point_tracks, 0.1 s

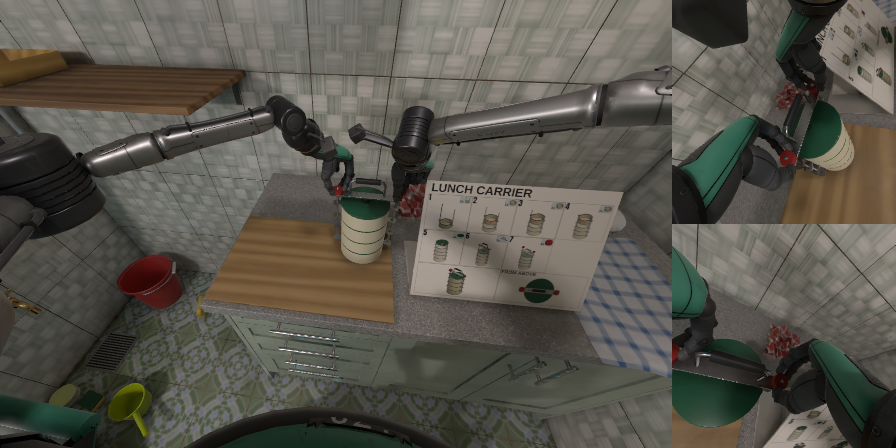R 152 -74 589, 0 70 71, 43 -65 63, 18, tips 15 31 124, 23 65 125, 6 63 125, -10 43 56, -22 41 51. L 4 -90 603, 1 71 70, -78 44 -44, 18, tips 15 -30 124, 24 -62 126, 6 -64 125, -11 -43 56, -22 -42 51. Base. Head 8 45. Camera 1505, 0 -71 -71
0: (408.6, 146.3, 0.503)
1: (395.9, 196.8, 0.577)
2: (400.0, 187.9, 0.601)
3: (0.015, 0.031, 0.124)
4: (0.023, 0.065, 0.125)
5: (0.006, 0.063, 0.125)
6: (-0.010, 0.043, 0.056)
7: (-0.022, 0.041, 0.051)
10: (336.2, 140.5, 0.519)
11: (330.5, 189.6, 0.595)
12: (342.4, 183.8, 0.611)
13: (0.015, -0.030, 0.124)
14: (0.024, -0.062, 0.126)
15: (0.006, -0.064, 0.125)
16: (-0.011, -0.043, 0.056)
17: (-0.022, -0.042, 0.051)
base: (0.000, 0.000, 0.000)
head: (0.142, 0.784)

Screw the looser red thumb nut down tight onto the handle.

0: (408.9, 146.4, 0.504)
1: (396.4, 196.6, 0.578)
2: (400.2, 188.3, 0.600)
3: (0.015, 0.030, 0.124)
4: (0.024, 0.065, 0.125)
5: (0.006, 0.064, 0.125)
6: (-0.010, 0.044, 0.055)
7: (-0.021, 0.041, 0.052)
10: (336.0, 140.4, 0.519)
11: (332.7, 188.4, 0.598)
12: (339.9, 184.9, 0.608)
13: (0.014, -0.040, 0.121)
14: (0.022, -0.054, 0.123)
15: (0.006, -0.059, 0.123)
16: (-0.011, -0.044, 0.056)
